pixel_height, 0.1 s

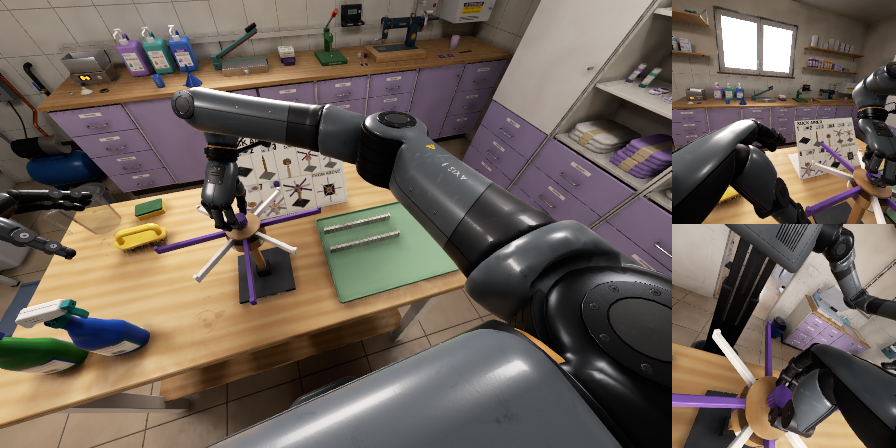R -232 432 361, 0 100 0, -16 0 -99, 27, tips 17 23 124, 25 67 125, 6 66 125, -13 40 67. L -480 339 269, 63 72 30, 27 16 -95, 96, tips 17 13 122, 29 -106 123, 6 -107 125, -18 -107 121. Base. Head -20 52. Camera 717, 0 78 62, 100 0 0

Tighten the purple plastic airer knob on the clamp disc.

R238217284500510500494t501508498i500494498m500496499r500500499 L073223378 B500500500
